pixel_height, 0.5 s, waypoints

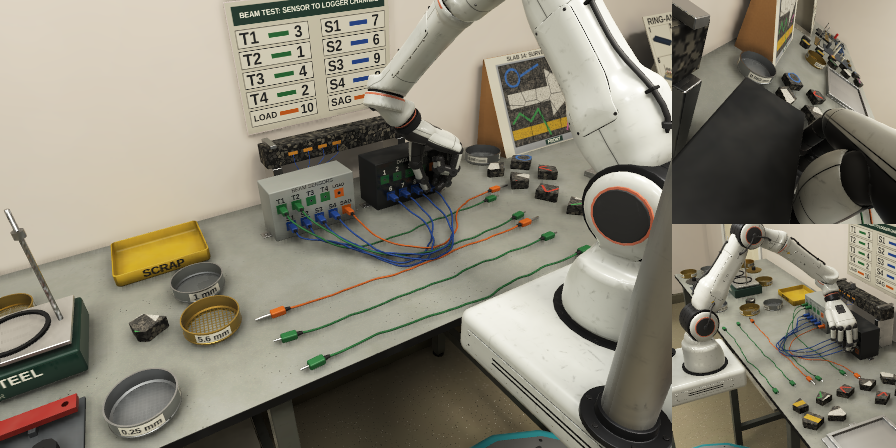R 202 495 1055, -1 100 3, 94 0 34, 7, tips 22 53 175, 34 82 178, 8 80 177, -14 58 86, -30 58 78. Base. Camera 539, -4 49 87, 100 9 0

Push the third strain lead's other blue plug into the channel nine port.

R427181045501499501493t502524491i497486495m500488494r499503494l499502495
